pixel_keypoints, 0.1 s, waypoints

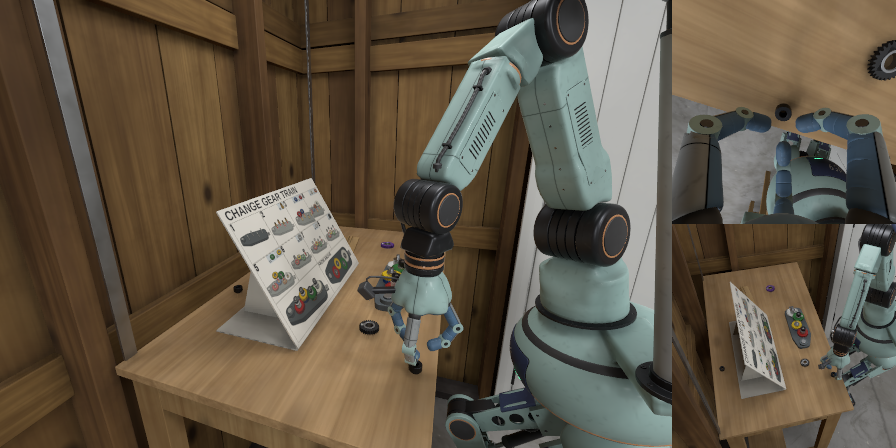R 139 213 533, 2 96 29, 48 -26 84, 30, tips 0 -24 133, 20 11 132, -20 11 132. Base. Camera 404, -2 -96 -29

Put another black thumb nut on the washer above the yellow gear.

R582619521574725516582695522t500500500i501500500m500500500 B500500500
